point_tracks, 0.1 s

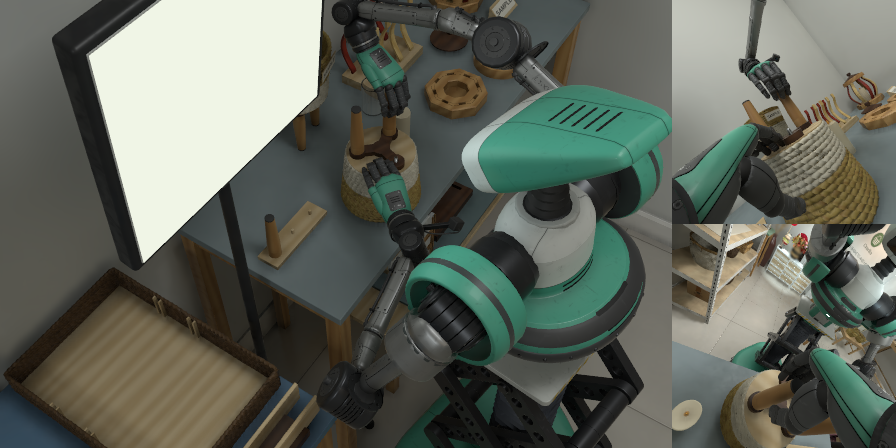R 116 -265 1816, 5 63 78, 66 57 -50, 37, tips 15 21 124, 21 73 126, 4 73 125, -12 73 122, -27 75 110. L 113 -85 1836, -15 -17 97, 27 94 21, 78, tips 15 0 124, 21 -93 125, 4 -93 125, -12 -94 121, -28 -95 107. Base. Camera 1506, -4 -62 -78
0: (389.0, 56.9, 1.723)
1: (379.8, 93.8, 1.830)
2: (398.0, 106.9, 1.802)
3: (0.015, 0.021, 0.124)
4: (0.021, 0.073, 0.126)
5: (0.004, 0.073, 0.125)
6: (-0.012, 0.073, 0.122)
7: (-0.027, 0.075, 0.110)
10: (399.0, 191.5, 1.719)
11: (392.6, 205.3, 1.846)
12: (381.2, 162.6, 1.826)
13: (0.015, 0.000, 0.124)
14: (0.021, -0.093, 0.125)
15: (0.004, -0.093, 0.125)
16: (-0.012, -0.094, 0.121)
17: (-0.028, -0.095, 0.107)
base: (0.000, 0.000, 0.000)

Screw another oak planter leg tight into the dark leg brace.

0: (388.5, 56.8, 1.723)
1: (381.9, 95.4, 1.827)
2: (395.1, 104.9, 1.807)
3: (0.015, 0.031, 0.124)
4: (0.021, 0.062, 0.126)
5: (0.004, 0.064, 0.125)
6: (-0.012, 0.063, 0.122)
7: (-0.027, 0.067, 0.110)
10: (398.1, 192.4, 1.723)
11: (391.4, 203.9, 1.849)
12: (381.5, 167.7, 1.833)
13: (0.015, 0.000, 0.125)
14: (0.022, -0.092, 0.125)
15: (0.004, -0.081, 0.125)
